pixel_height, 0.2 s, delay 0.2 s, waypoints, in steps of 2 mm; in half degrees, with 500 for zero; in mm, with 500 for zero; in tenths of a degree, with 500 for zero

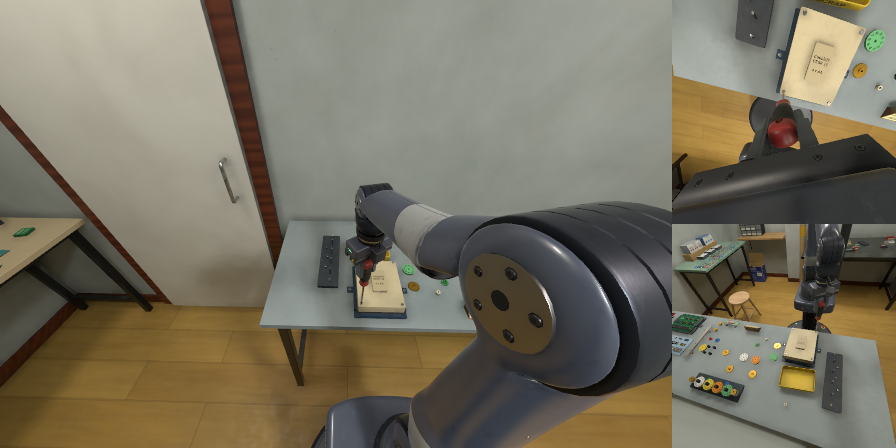R 81 482 385, 0 100 1, 86 -1 51, 31. Base. Camera 1505, 0 64 77, 100 0 0

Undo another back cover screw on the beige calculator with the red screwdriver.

R365270509500392500491 B500500500
